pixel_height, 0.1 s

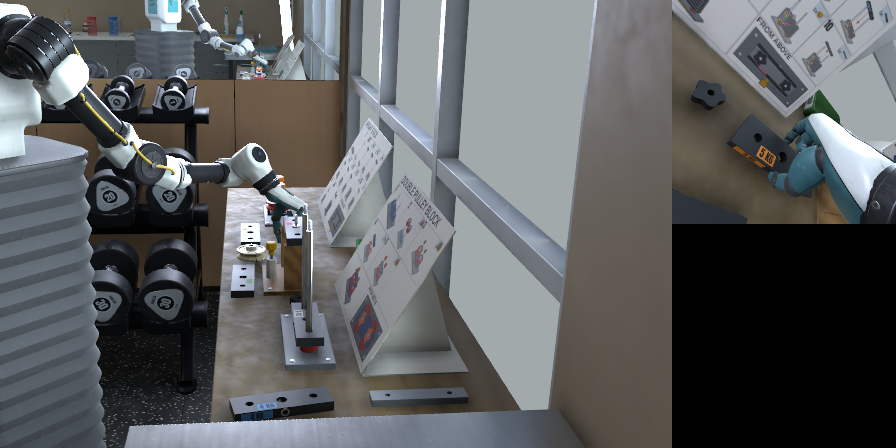R -98 631 1901, 1 98 -17, 100 0 8, 26, tips 16 17 124, 15 72 125, 7 44 63, -10 41 57, -21 41 52. Base. Camera 661, 1 30 95, 100 -2 0

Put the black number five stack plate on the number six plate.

R289217083500499501485t501532492i503472491m500501499r499501499l500501499 B500500500
